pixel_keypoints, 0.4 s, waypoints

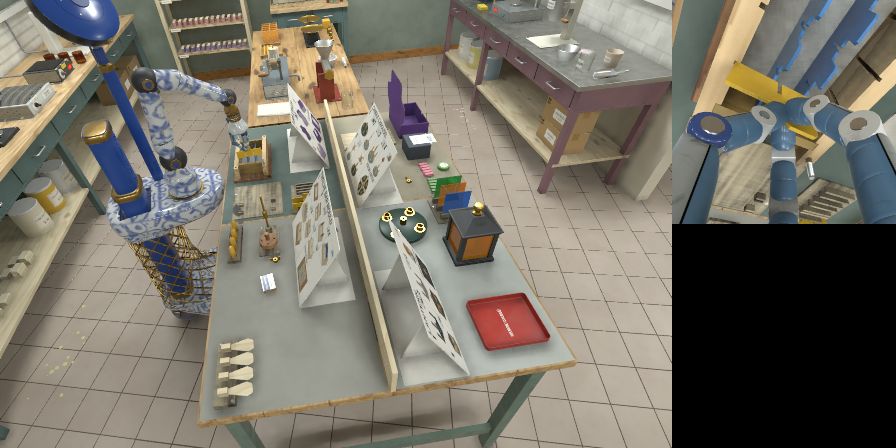R -432 -359 1801, 13 72 68, 98 -19 2, 0, tips 0 -5 145, 8 4 146, -6 3 146. Base. Camera 1095, -6 -72 -70

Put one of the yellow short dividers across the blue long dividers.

R402353502406387502410386502t500505497i490496494m510495494
